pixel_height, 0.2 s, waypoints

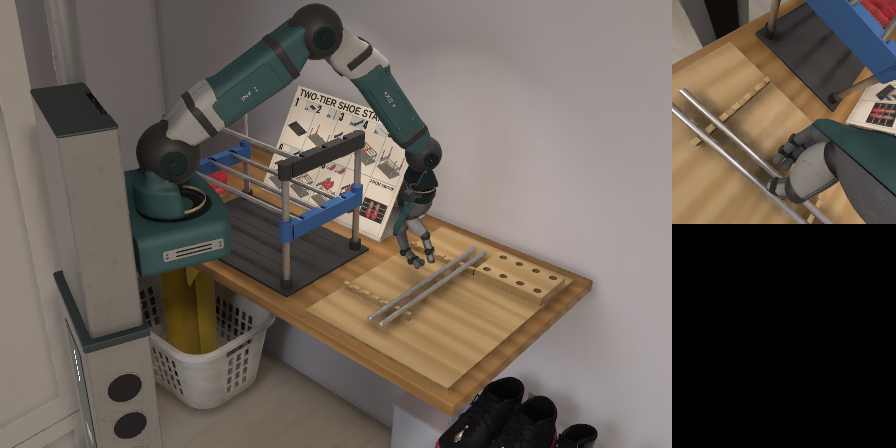R 207 851 1399, 45 80 -40, -60 60 53, 19, tips 15 30 125, 24 64 126, 7 64 125. Base. Camera 929, 1 48 88, 100 -2 0

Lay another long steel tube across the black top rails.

R422261070500500500499t500500500i500501500m500500500 B500500500
